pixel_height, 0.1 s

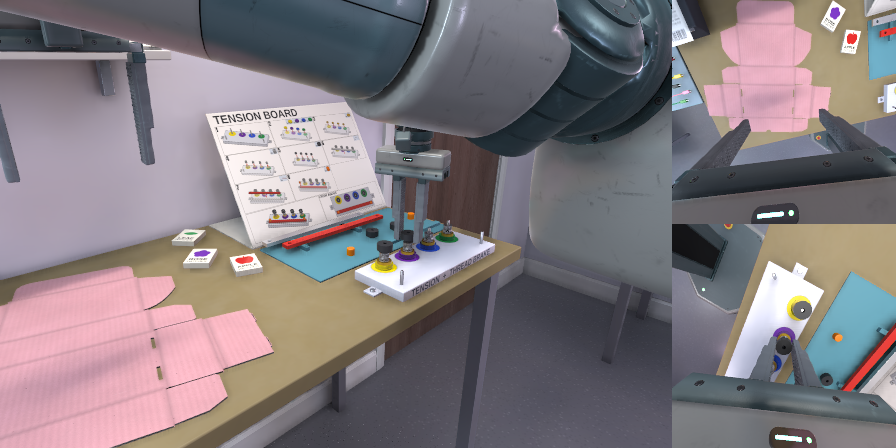R 140 316 790, 0 100 0, -87 0 50, 28. L -293 109 501, 0 100 0, 80 0 60, 128. Base. Camera 380, 0 35 94, 100 0 0

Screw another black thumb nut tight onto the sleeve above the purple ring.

R408233064501499500515 L083160271500500500500 B500500500
